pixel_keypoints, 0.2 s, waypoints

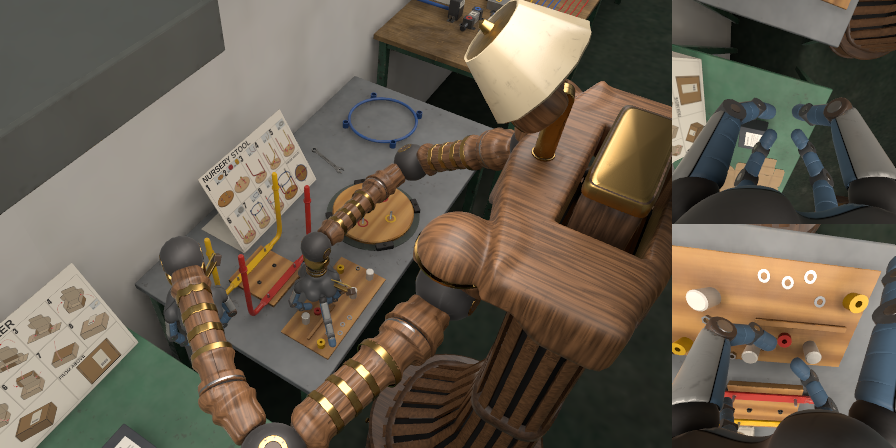R -55 247 1819, -1 66 75, -95 23 -21, 34, tips 0 -27 163, 147 0 157, 0 26 163, -145 0 158. L -297 249 1359, -1 66 75, 89 -34 31, 39, tips 0 30 179, 30 0 179, 0 -29 179, -29 0 179. Base. Camera 1579, 1 -66 -75

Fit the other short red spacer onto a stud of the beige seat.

R480590507490620507471628506t500500500i500500500m500500500r500500500 L360618500382654501355671499t500500501i500500500m500500500r500500500 B500500500
